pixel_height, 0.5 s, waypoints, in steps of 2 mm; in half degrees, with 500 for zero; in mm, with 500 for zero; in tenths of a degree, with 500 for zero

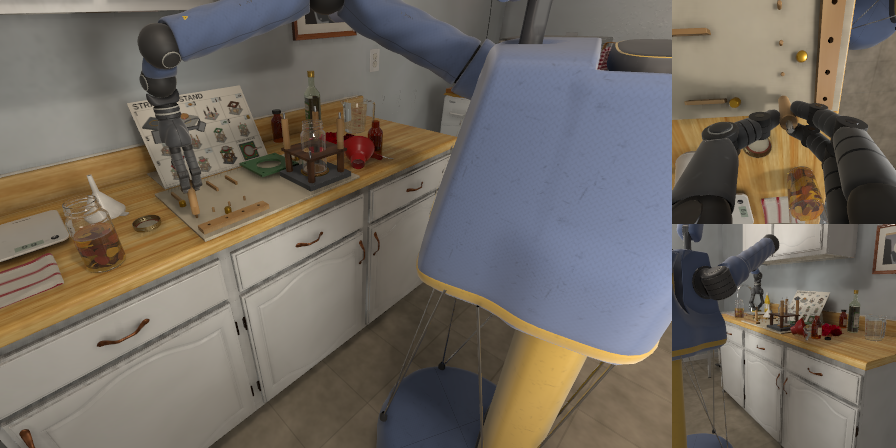R -416 396 886, 3 100 -3, 59 -4 -80, 8, tips 0 -15 176, 15 17 177, -15 14 177. Base. Camera 1426, -1 52 86, 100 2 0

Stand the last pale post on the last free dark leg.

R216156544499500500492t500514494i500488496m500490497 B500500500
